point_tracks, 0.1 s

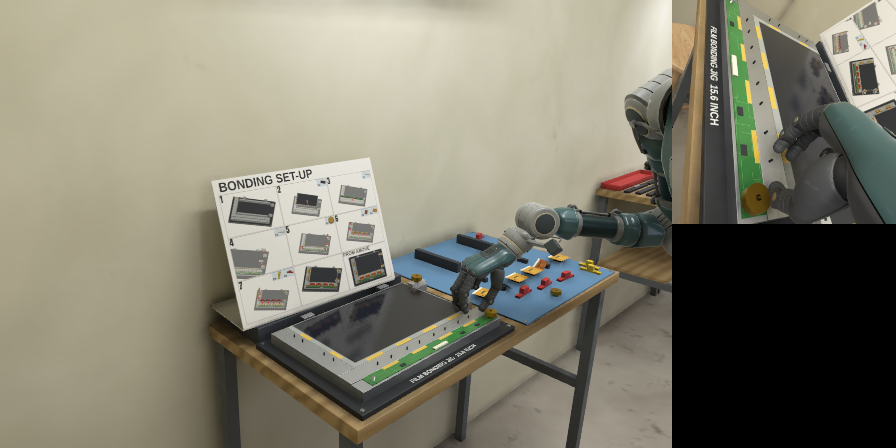R 297 175 1163, -14 95 26, -97 -8 -24, 28, tips 12 31 123, 24 74 125, 6 74 125, -10 40 66, -21 39 60. Base. Camera 565, 1 -95 -30
0: (486.8, 252.3, 1.132)
1: (485.1, 305.9, 1.169)
2: (464.5, 305.0, 1.158)
3: (0.012, 0.031, 0.123)
4: (0.024, 0.074, 0.125)
5: (0.006, 0.074, 0.125)
6: (-0.010, 0.040, 0.066)
7: (-0.021, 0.039, 0.060)
base: (0.000, 0.000, 0.000)

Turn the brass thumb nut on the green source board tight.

0: (494.8, 253.7, 1.130)
1: (496.0, 307.4, 1.169)
2: (469.4, 306.4, 1.154)
3: (0.010, 0.016, 0.125)
5: (0.006, 0.073, 0.125)
6: (-0.010, 0.041, 0.065)
7: (-0.021, 0.039, 0.059)
